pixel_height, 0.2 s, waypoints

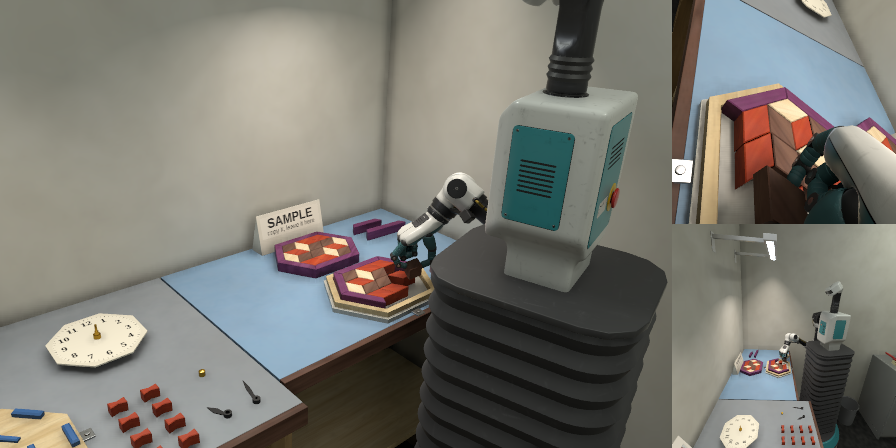R 198 660 1271, 0 100 0, -98 0 -17, 19, tips 17 23 107, 17 69 107, 7 45 63, -10 42 56, -22 42 51. Base. Camera 730, 1 39 92, 100 -2 0

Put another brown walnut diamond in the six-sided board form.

R412272060500500500485t500505498i501493498m500500500r500500500l500500500 B500500500
